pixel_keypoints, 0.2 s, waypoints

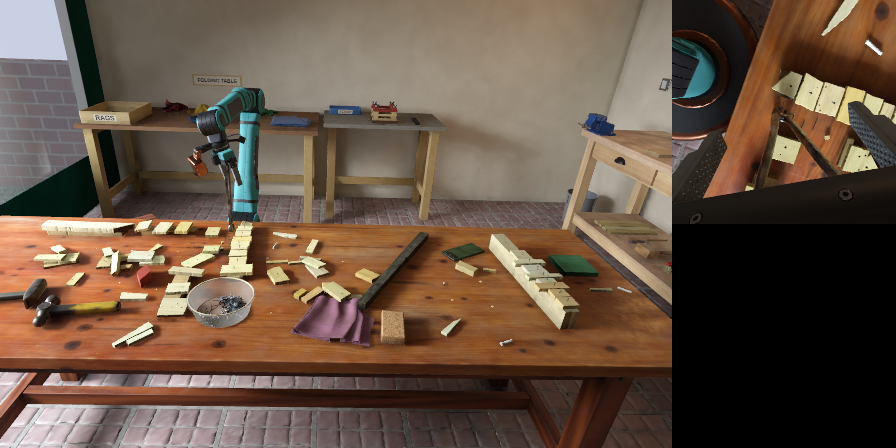R -394 -169 1608, 23 86 45, 58 25 -77, 110. Base. Camera 1543, 4 -90 -44

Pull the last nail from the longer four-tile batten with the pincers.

R387390498392430488402436520 B500499500
